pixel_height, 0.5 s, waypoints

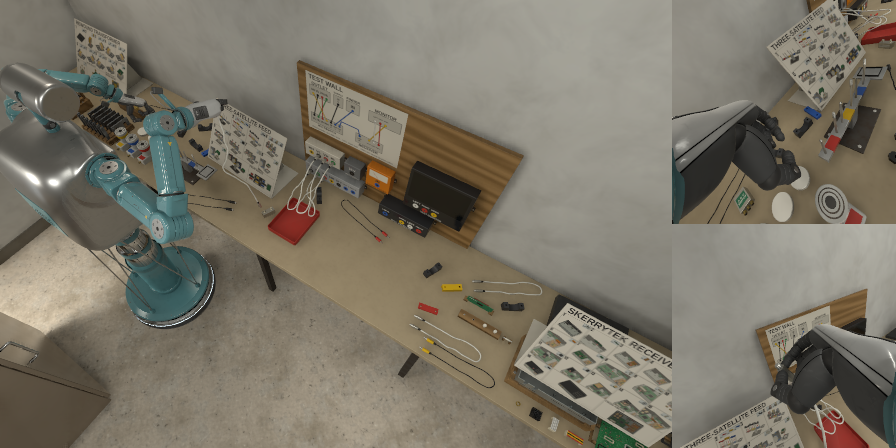R -377 814 963, -4 56 83, 99 -11 12, 0, tips 17 36 105, 19 56 107, 6 45 62. L -860 1220 1328, 12 96 -23, -88 -1 -47, 10, tips 18 -29 106, 17 -66 108, 7 -43 74. Base. Camera 1418, 0 84 54, 100 -1 0

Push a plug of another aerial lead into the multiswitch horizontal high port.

R214103603500500500500t503516492i504482486m500500500 L145120198500500500501t500500500i500500500m500500500 B515366500
